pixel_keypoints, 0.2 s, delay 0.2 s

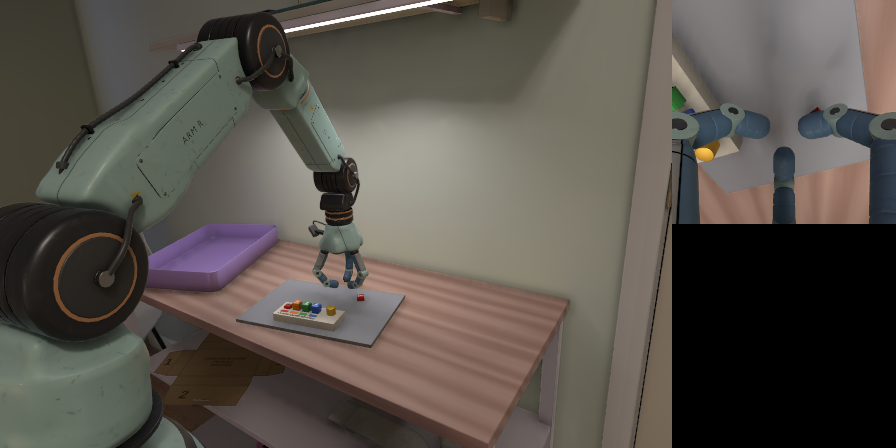R 19 138 991, 8 96 29, 97 -14 21, 25, tips 0 -21 132, 18 11 132, -18 10 132. Base. Camera 476, -7 -95 -29

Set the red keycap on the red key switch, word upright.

R519521517513599511532590523t500500500i500500500m500500500 B500500500
